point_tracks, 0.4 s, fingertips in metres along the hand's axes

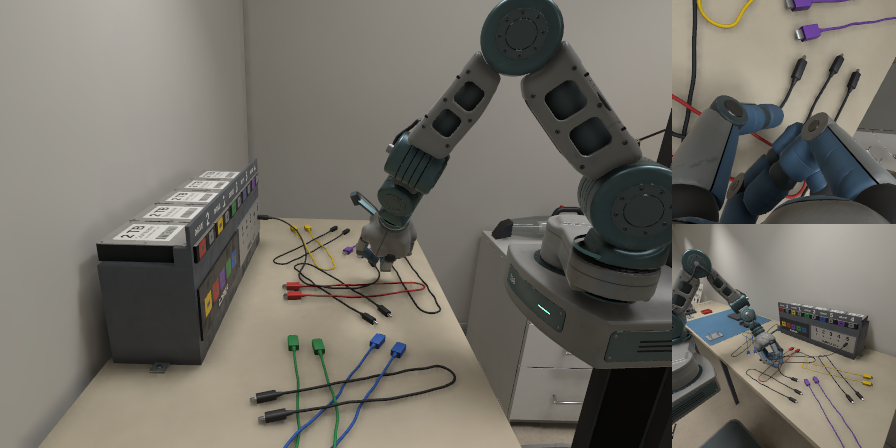R 102 76 940, -5 52 85, 100 3 4, 9, tips 0 -14 157, -23 0 96, 0 14 158, 16 0 126. Base. Camera 434, 3 -94 -33
0: (389.1, 229.9, 0.837)
1: (374.1, 256.7, 0.939)
2: (386.8, 257.0, 0.940)
3 thumb: (0.000, -0.014, 0.157)
4 index: (-0.023, 0.000, 0.096)
5 middle: (0.000, 0.014, 0.158)
6 ring: (0.016, 0.000, 0.126)
base: (0.000, 0.000, 0.000)

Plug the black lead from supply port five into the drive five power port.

0: (390.3, 230.8, 0.867)
1: (372.4, 257.0, 0.966)
2: (384.5, 256.8, 0.970)
4 index: (-0.024, 0.000, 0.097)
5 middle: (0.000, 0.014, 0.157)
6 ring: (0.020, 0.000, 0.120)
